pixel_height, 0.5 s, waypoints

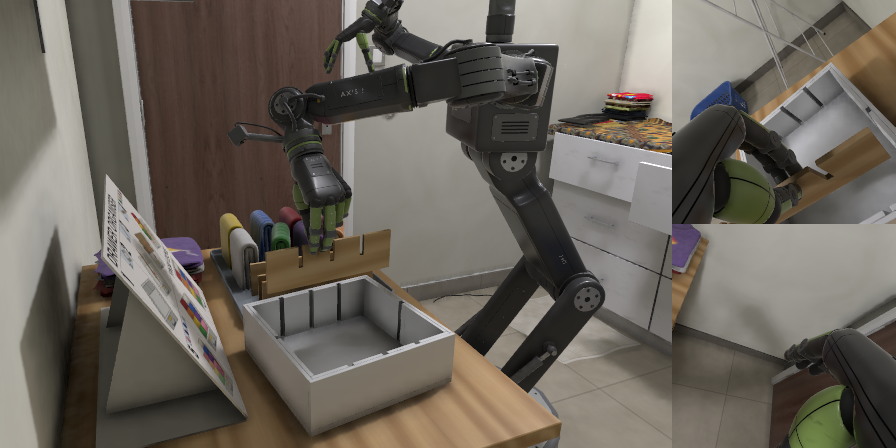R 39 63 1505, 0 100 0, -100 0 -7, 96, tips 15 -12 123, 21 106 124, 4 106 125, -13 107 122, -28 104 102. L -31 300 784, 3 100 2, -47 0 88, 1, tips 15 -38 124, 24 -55 126, 7 -55 125, -10 -43 56, -22 -42 51. Base. Camera 488, 0 32 95, 100 0 0

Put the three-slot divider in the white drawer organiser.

R349068425 L326269172499497499499t501487495i498507497m499507497r500501500l500500500 B500500500
